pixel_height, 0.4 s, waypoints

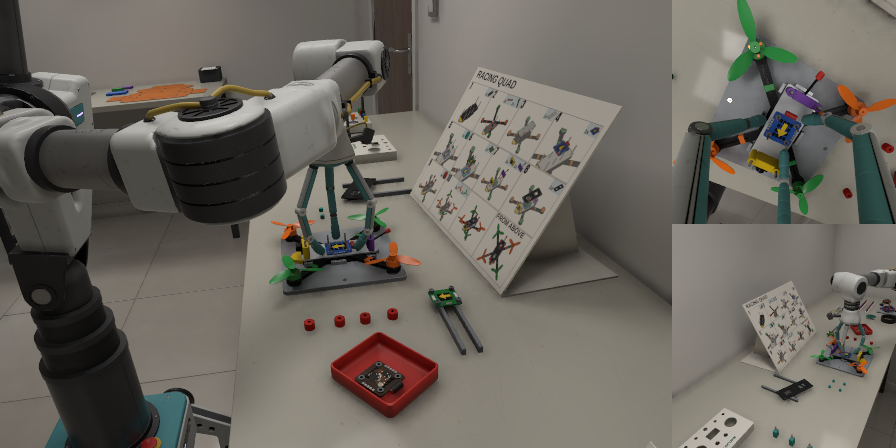R -26 394 770, 1 100 -5, 11 -5 -99, 58, tips 0 -35 200, 31 18 200, -31 18 200. Base. Camera 428, -3 42 91, 100 8 0

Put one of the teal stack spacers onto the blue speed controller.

R336231054500500501499t500500500i500500500m500500500 B500500500
